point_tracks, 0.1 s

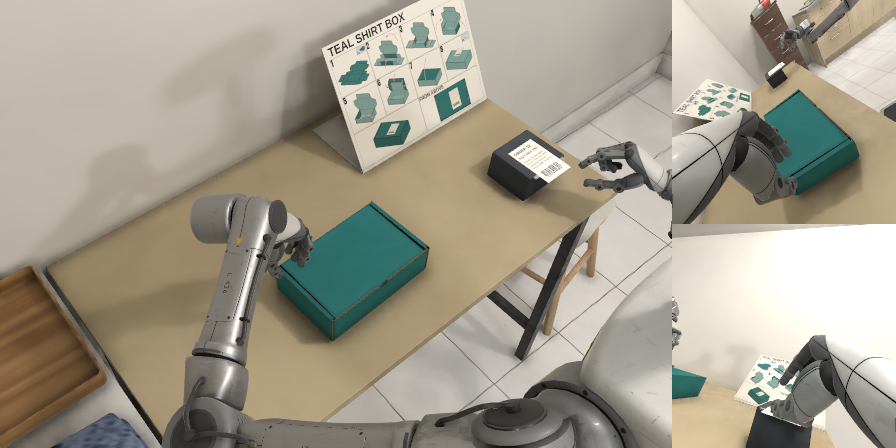R 524 -105 1426, -87 16 47, -35 -86 -37, 13, tips 15 30 134, 16 71 136, 7 47 80, -11 44 71. L -87 76 1251, -1 64 77, -74 52 -43, 30, tips 15 -28 134, 25 -74 136, 7 -74 135, -11 -74 131. Base. Camera 1148, 1 -64 -77
0: (650.3, 160.8, 1.370)
1: (589.3, 179.3, 1.432)
2: (585.9, 165.2, 1.420)
3: (0.015, 0.030, 0.134)
4: (0.016, 0.071, 0.136)
5: (0.007, 0.047, 0.080)
6: (-0.011, 0.044, 0.071)
10: (284.0, 222.5, 1.158)
11: (276.7, 272.1, 1.240)
12: (297.7, 257.2, 1.262)
13: (0.015, -0.028, 0.134)
14: (0.025, -0.074, 0.136)
15: (0.007, -0.074, 0.135)
16: (-0.011, -0.074, 0.131)
base: (0.000, 0.000, 0.000)

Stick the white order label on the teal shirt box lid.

0: (637.1, 166.3, 1.402)
1: (578.0, 184.5, 1.464)
2: (574.5, 170.7, 1.452)
4: (0.016, 0.072, 0.136)
6: (-0.011, 0.044, 0.070)
10: (284.1, 222.5, 1.159)
11: (276.6, 272.2, 1.240)
12: (297.9, 257.1, 1.262)
13: (0.015, -0.027, 0.134)
14: (0.025, -0.074, 0.135)
16: (-0.011, -0.075, 0.131)
